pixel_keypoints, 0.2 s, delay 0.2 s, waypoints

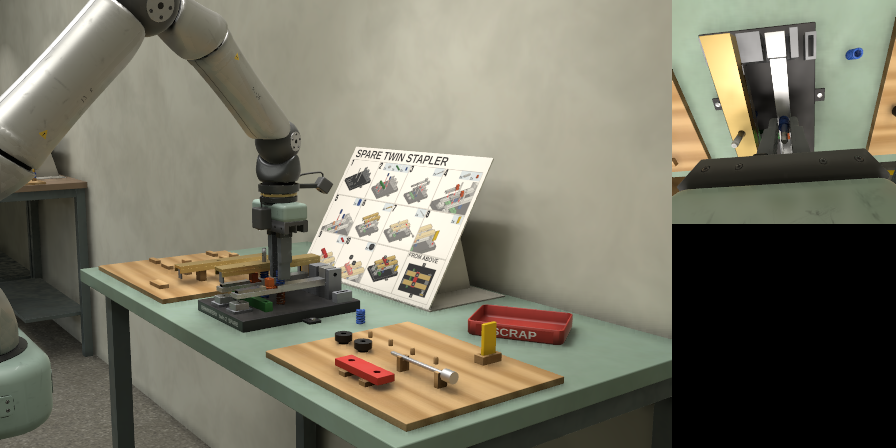R -96 81 1367, 1 99 15, 57 12 -82, 16. Base. Camera 373, 0 -99 -16

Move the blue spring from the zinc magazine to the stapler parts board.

R442466500440567495447570505
